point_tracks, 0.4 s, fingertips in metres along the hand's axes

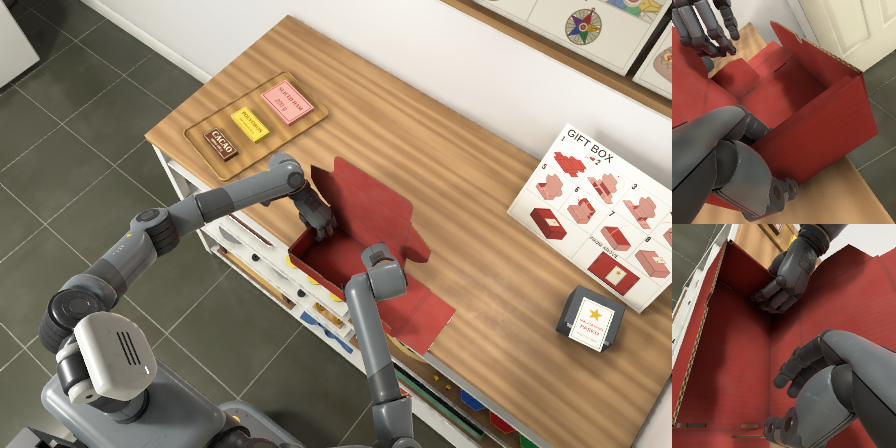R 109 119 1425, 28 39 88, -38 -79 48, 31, tips 16 23 123, 26 70 125, 6 71 124, -15 71 121. L -56 23 1584, 1 49 87, -79 -53 31, 4, tips 16 -38 122, 25 -59 124, 6 -60 123, -14 -60 120. Base. Camera 2245, -3 -48 -88
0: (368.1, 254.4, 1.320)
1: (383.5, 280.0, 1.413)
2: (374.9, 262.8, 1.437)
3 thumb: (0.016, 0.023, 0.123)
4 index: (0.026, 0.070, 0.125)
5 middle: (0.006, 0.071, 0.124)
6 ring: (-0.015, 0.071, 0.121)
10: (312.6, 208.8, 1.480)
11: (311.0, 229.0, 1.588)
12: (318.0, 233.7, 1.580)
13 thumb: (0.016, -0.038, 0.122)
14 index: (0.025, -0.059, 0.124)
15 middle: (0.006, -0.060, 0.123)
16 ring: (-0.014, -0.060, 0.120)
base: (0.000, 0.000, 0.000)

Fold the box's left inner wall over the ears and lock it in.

0: (368.8, 286.7, 1.276)
1: (380.9, 315.8, 1.364)
2: (372.2, 296.7, 1.392)
3 thumb: (0.017, 0.022, 0.123)
4 index: (0.026, 0.071, 0.125)
5 middle: (0.006, 0.072, 0.124)
6 ring: (-0.015, 0.072, 0.121)
10: (311.8, 210.5, 1.477)
11: (308.8, 230.4, 1.585)
12: (317.5, 236.3, 1.576)
13 thumb: (0.016, -0.035, 0.122)
14 index: (0.025, -0.062, 0.124)
15 middle: (0.006, -0.063, 0.123)
16 ring: (-0.014, -0.063, 0.120)
base: (0.000, 0.000, -0.001)
